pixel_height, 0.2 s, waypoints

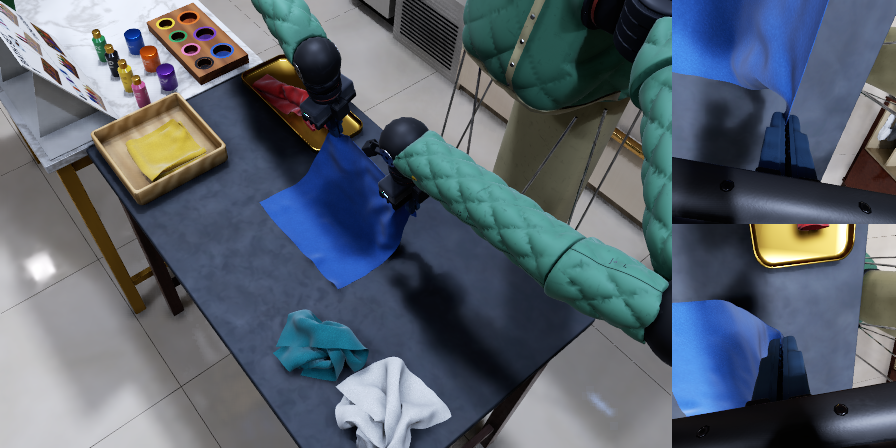R 2 958 939, 17 98 13, 69 -21 69, 2. L 152 968 742, 17 98 13, 78 -21 59, 2. Base. Camera 1104, 0 81 58, 100 0 0

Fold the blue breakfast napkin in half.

R329133142500500500498 L405209133500500500498 B500500500
